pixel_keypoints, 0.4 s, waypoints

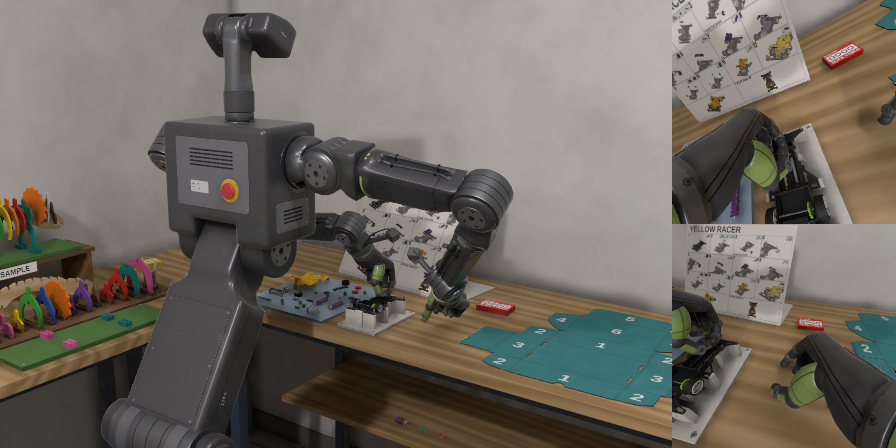R 225 209 1805, -34 67 66, 68 -30 67, 17, tips 15 24 124, 15 69 125, 6 43 75, -10 40 66, -22 39 60. L 126 184 1915, 15 98 10, -50 16 -85, 0, tips 17 -41 104, 19 -51 107, 7 -44 62, -10 -43 55, -22 -42 50. Base. Camera 664, 0 -97 -23

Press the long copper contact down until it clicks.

R617584500t500500500i500500501m500500500r500499499l501500500 L541539501545612499551608503t503483489i504516489m500499501r499500501l501501502 B500500500
